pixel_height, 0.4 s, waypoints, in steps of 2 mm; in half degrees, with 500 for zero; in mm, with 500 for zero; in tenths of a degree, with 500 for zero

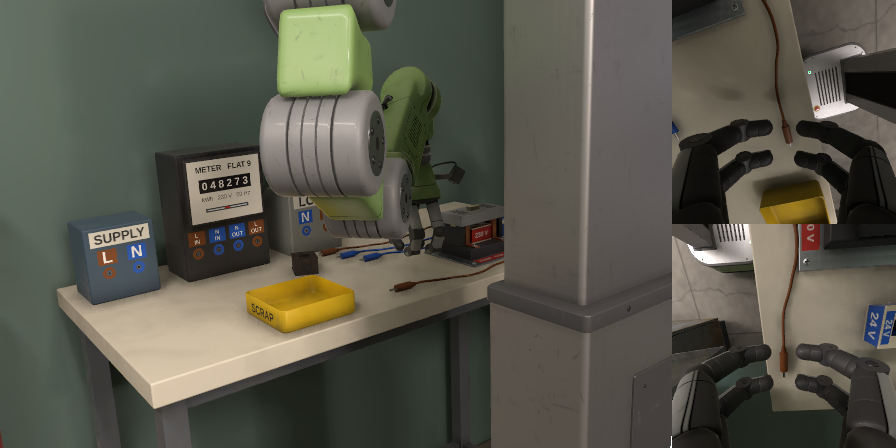R 443 322 1277, 1 100 0, -54 1 84, 23, tips 18 -20 131, 18 20 130, -18 19 131, -18 -20 130. L 111 309 1070, -1 100 -1, 29 0 -96, 22, tips 18 19 131, 18 -19 131, -18 -19 131, -18 19 131. Base. Camera 1218, -1 23 97, 100 6 0

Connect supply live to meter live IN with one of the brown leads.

R572228441501502500501t500500500i500500500m500500500r500500500 L416268440500471500500t500500500i500500500m500500500r500500500 B500500500
